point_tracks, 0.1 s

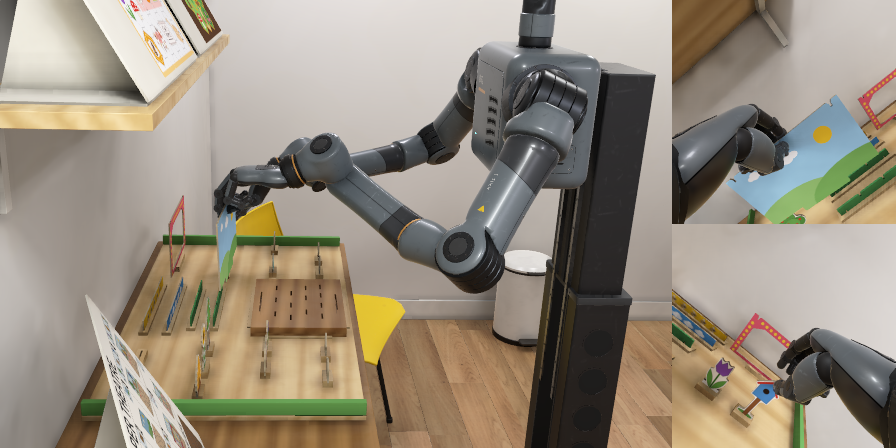R -249 -27 1858, -43 88 22, -89 -36 -28, 18, tips 17 36 123, 26 71 125, 6 71 124, -12 33 67. L -198 -21 1490, -48 82 31, 87 48 9, 0, tips 21 -57 114, 25 -68 125, 6 -65 128, -12 -33 68. Base. Camera 704, 3 -95 -31
0: (251.3, 167.2, 1.831)
1: (238.6, 214.7, 1.863)
2: (223.8, 208.8, 1.852)
3: (0.017, 0.036, 0.123)
4: (0.026, 0.071, 0.125)
5: (0.006, 0.071, 0.124)
6: (-0.012, 0.033, 0.067)
10: (260.7, 159.5, 1.453)
11: (237.1, 214.7, 1.491)
12: (227.9, 209.7, 1.489)
13: (0.021, -0.057, 0.114)
14: (0.025, -0.068, 0.125)
15: (0.006, -0.065, 0.128)
16: (-0.012, -0.033, 0.068)
base: (0.000, 0.000, 0.000)

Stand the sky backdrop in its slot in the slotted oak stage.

0: (251.4, 167.2, 1.831)
1: (238.6, 214.7, 1.863)
2: (223.9, 208.9, 1.852)
4: (0.026, 0.070, 0.124)
6: (-0.012, 0.033, 0.068)
10: (274.9, 170.1, 1.496)
11: (251.7, 223.5, 1.534)
12: (242.8, 218.7, 1.532)
13: (0.024, -0.075, 0.101)
14: (0.024, -0.055, 0.122)
15: (0.006, -0.055, 0.125)
